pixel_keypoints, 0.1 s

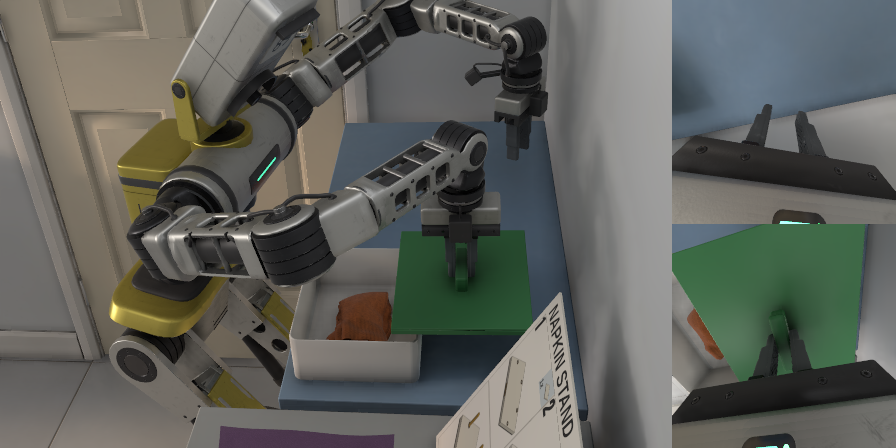R 189 65 1304, 10 82 57, 99 -1 -16, 17. L 329 -138 1567, 8 82 56, 56 -50 66, 34. Base. Camera 936, -8 -82 -56

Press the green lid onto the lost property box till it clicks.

R582464503578562503592562505 L682294500686375500673395500 B500500500
